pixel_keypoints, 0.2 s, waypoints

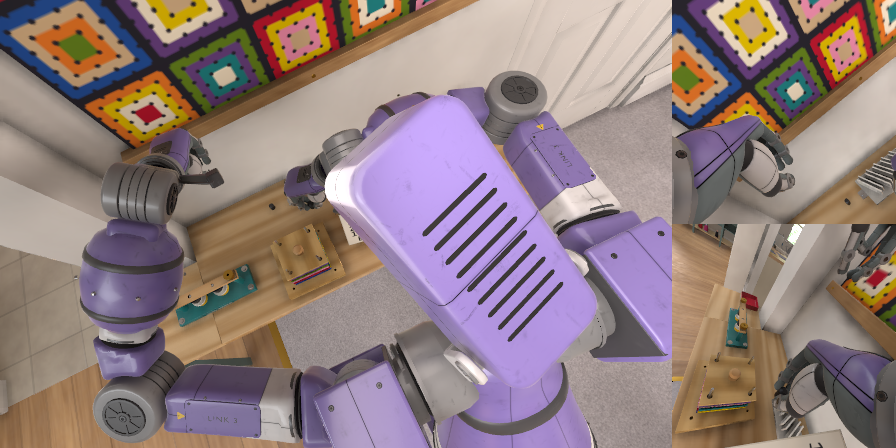R -54 -45 776, 16 33 93, -97 -11 20, 6, tips 16 36 124, 23 58 126, 6 57 125, -11 43 56. L -242 -103 644, 9 18 98, 34 92 -20, 11, tips 14 -34 124, 23 -60 125, 7 -60 125, -10 -40 66. Base. Camera 926, -16 -33 -93

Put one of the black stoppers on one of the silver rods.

R449457543469489538461488536t501510497i499494498m500496498r500500500 L331374500369424501365405499t500500500i500500500m500501500r500499499 B500500500
